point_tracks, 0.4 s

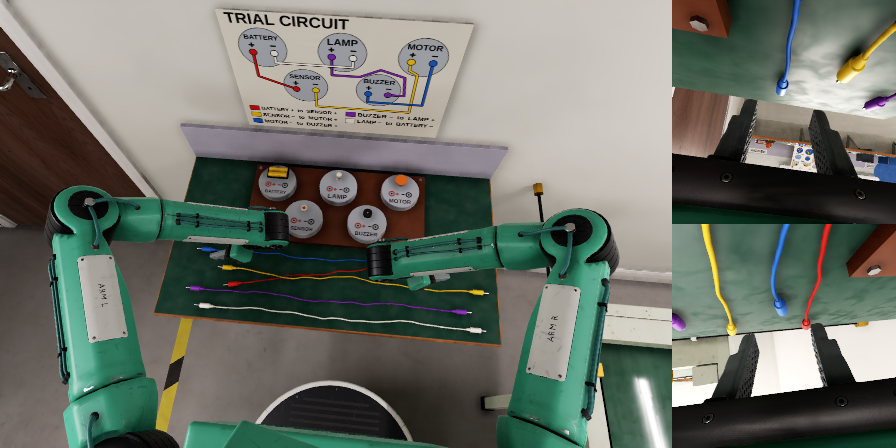R 257 105 1045, 75 11 65, -22 -89 41, 46. L -300 55 1077, -76 20 61, -10 90 -42, 46. Camera 1047, -1 -42 -91
0: (408.4, 263.0, 0.967)
1: (443.6, 278.0, 1.032)
2: (435.0, 253.2, 1.059)
10: (247.2, 235.7, 1.003)
11: (214.4, 256.6, 1.063)
12: (220.0, 232.7, 1.091)

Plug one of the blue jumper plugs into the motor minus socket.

0: (410.3, 263.1, 0.970)
1: (443.7, 273.4, 1.040)
2: (438.2, 257.7, 1.057)
10: (245.1, 235.6, 1.005)
11: (213.5, 252.0, 1.069)
12: (217.1, 236.8, 1.087)
